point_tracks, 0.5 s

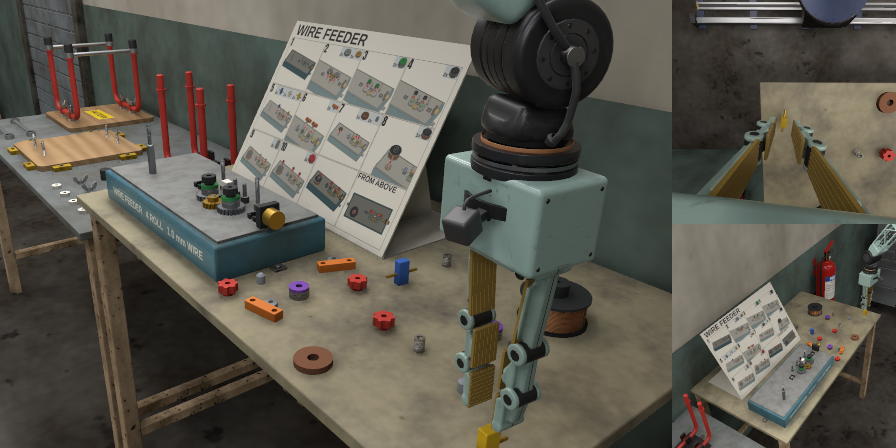R 159 171 646, -1 92 38, -50 -34 80, 32. Base. Camera 1308, 1 -92 -38
0: (506.3, 286.8, 0.600)
1: (511.2, 407.1, 0.625)
2: (475.5, 378.9, 0.667)
base: (0.000, 0.000, 0.000)

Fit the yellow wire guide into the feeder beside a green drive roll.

0: (502.6, 316.4, 0.612)
1: (507.6, 433.2, 0.637)
2: (472.7, 403.9, 0.679)
